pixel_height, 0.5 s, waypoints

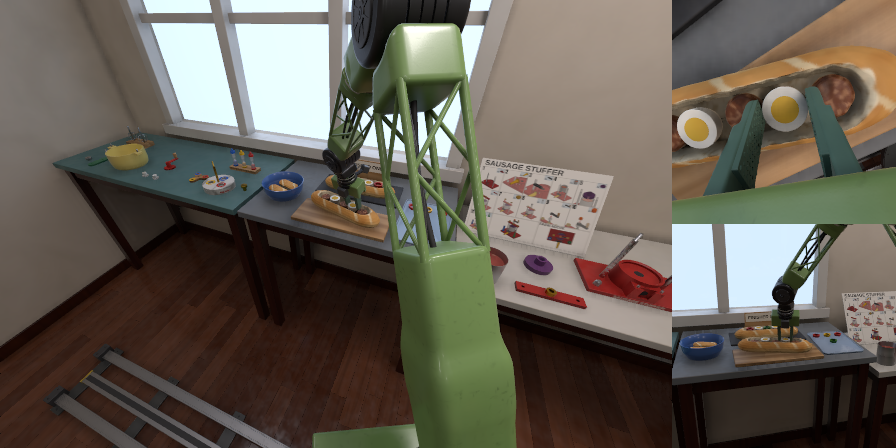R 67 555 819, 21 94 26, 78 0 -62, 39. Base. Camera 620, 0 62 79, 100 0 0

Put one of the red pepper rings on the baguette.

R353205062500501500506 B500500500
